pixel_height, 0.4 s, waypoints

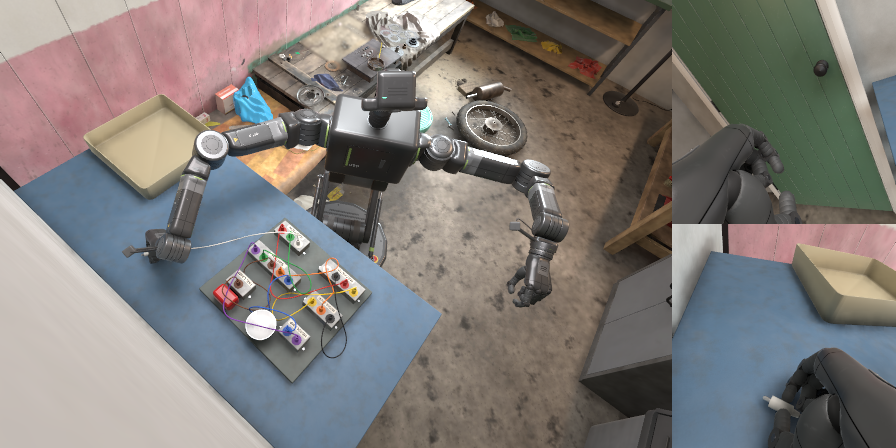R -436 1098 516, -36 92 -15, -39 0 92, 1, tips 18 35 105, 19 57 107, 6 43 71, -10 40 63, -21 39 57. L 614 911 355, -26 91 -34, 12 38 92, 11, tips 17 -29 106, 17 -65 108, 6 -44 74, -10 -40 66, -21 -39 59. Base. Camera 1103, 11 85 52, 99 -13 0

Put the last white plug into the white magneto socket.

R150250034503478495499t500503499i500496499m500500495r500500496l500500496 L511298191500500500499t499500500i500500500m500500500r500499500l500500500 B500500500
